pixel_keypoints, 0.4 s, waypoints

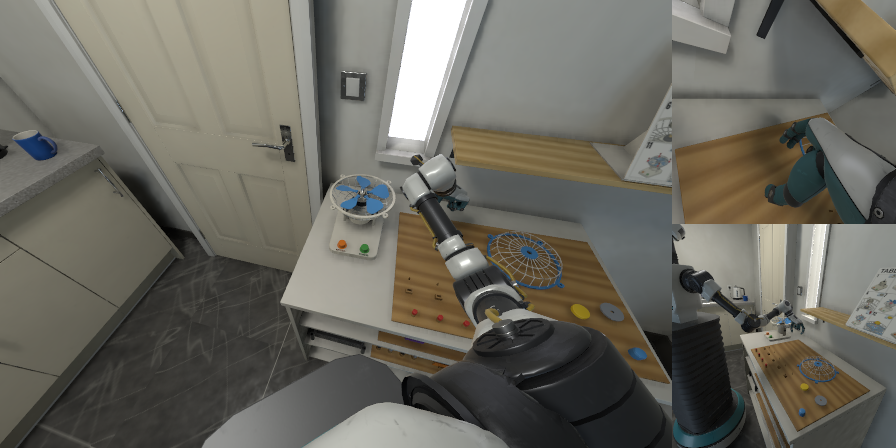R 352 -46 796, 2 67 74, 90 -34 28, 65, tips 16 7 124, 24 87 126, 7 87 125, -10 40 66, -21 39 59. Base. Head -26 47. Camera 705, 0 -67 -74

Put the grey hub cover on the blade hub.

R649466558623509555642499550t500500500i500500500m500500500r500500500l500500500 B500500499
